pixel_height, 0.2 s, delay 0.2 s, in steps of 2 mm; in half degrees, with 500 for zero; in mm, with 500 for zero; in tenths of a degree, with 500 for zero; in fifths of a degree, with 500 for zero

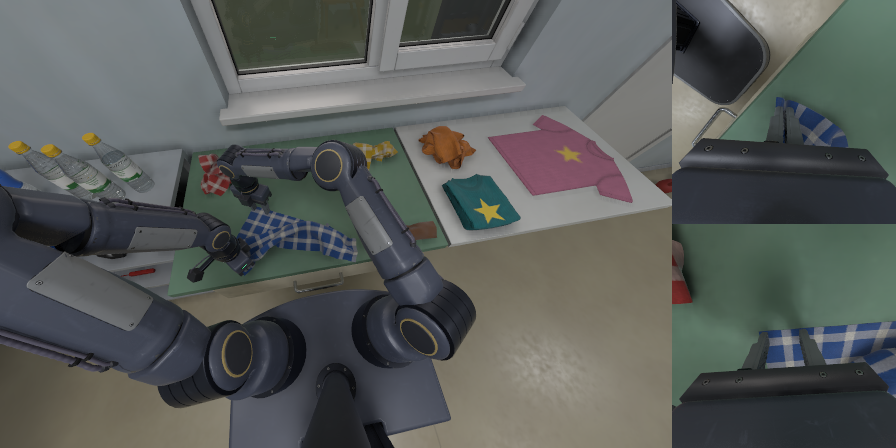R -265 658 437, 0 100 0, 95 0 -31, 42. L -274 650 223, 0 100 0, -76 -1 65, 2. Base. Head -10 60. Camera 1432, 0 87 50, 100 0 0

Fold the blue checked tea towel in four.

R260208385500500500492 L244265391500500500498 B500500500
